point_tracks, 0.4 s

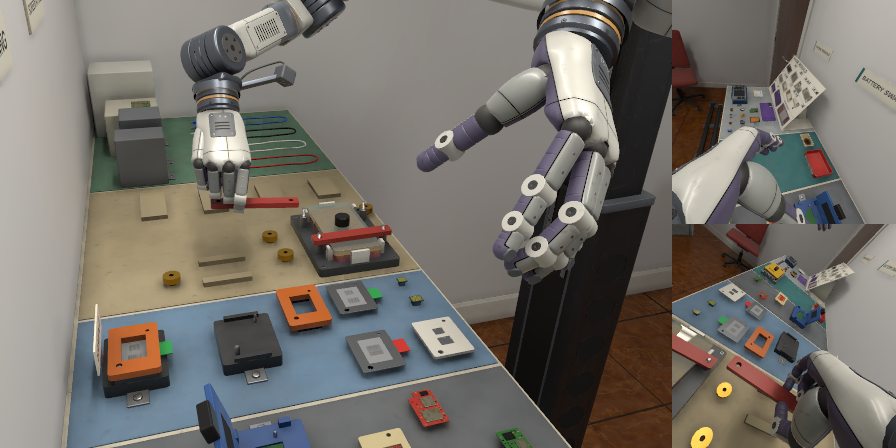R -143 -23 874, -3 89 45, 23 44 -87, 7, tips 18 31 107, 18 62 108, 6 45 63, -10 43 56, -22 42 51. L 92 -18 420, -71 67 19, -32 -55 77, 96, tips 15 12 123, 21 -106 124, 4 -106 125, -13 -107 122, -28 -104 102. Base. Camera 480, 3 -89 -46
0: (231.7, 127.0, 0.820)
1: (234.7, 203.4, 0.886)
2: (236.4, 211.4, 0.862)
3: (0.018, 0.031, 0.107)
4: (0.018, 0.062, 0.108)
5: (0.006, 0.045, 0.063)
6: (-0.010, 0.043, 0.056)
7: (-0.022, 0.042, 0.051)
10: (606.3, 72.7, 0.398)
11: (430.7, 158.0, 0.465)
12: (513.9, 246.5, 0.376)
13: (0.015, 0.012, 0.123)
14: (0.021, -0.106, 0.124)
15: (0.004, -0.106, 0.125)
16: (-0.013, -0.107, 0.122)
17: (-0.028, -0.104, 0.102)
base: (0.000, 0.000, 0.000)

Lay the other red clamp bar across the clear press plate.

0: (288.1, 126.2, 0.890)
1: (287.3, 198.0, 0.952)
2: (290.0, 203.3, 0.935)
3: (0.018, 0.042, 0.101)
4: (0.020, 0.049, 0.101)
6: (-0.010, 0.042, 0.056)
7: (-0.021, 0.041, 0.052)
10: (606.3, 72.3, 0.398)
11: (430.8, 157.7, 0.465)
12: (514.2, 246.1, 0.376)
